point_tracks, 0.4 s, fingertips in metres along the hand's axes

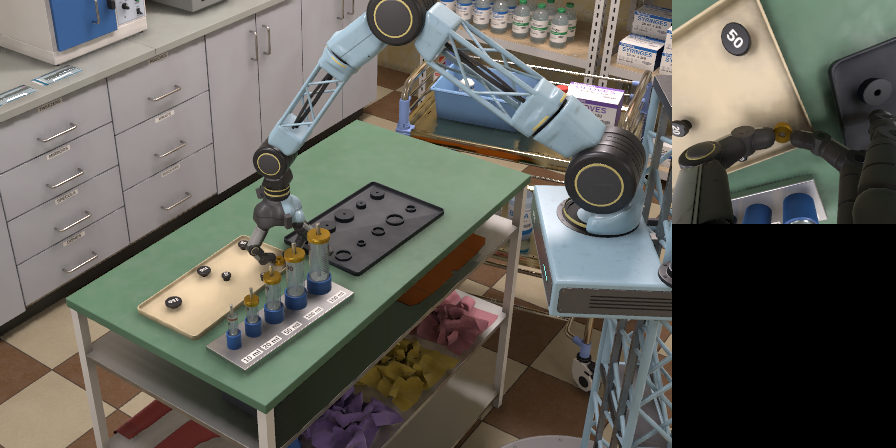R -134 82 2268, 1 85 53, 89 -24 38, 17, tips 0 -23 158, 30 113 166, 0 17 160, -30 114 165. Camera 1300, 0 -85 -53
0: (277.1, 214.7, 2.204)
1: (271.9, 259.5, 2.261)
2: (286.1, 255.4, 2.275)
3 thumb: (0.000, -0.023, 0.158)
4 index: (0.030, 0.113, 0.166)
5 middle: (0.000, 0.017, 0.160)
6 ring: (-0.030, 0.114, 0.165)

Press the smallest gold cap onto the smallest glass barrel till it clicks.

0: (272.5, 200.0, 2.148)
1: (270.9, 246.1, 2.205)
2: (278.0, 242.2, 2.219)
3 thumb: (0.000, -0.016, 0.155)
4 index: (0.030, 0.108, 0.170)
5 middle: (0.000, 0.006, 0.155)
6 ring: (-0.030, 0.103, 0.173)
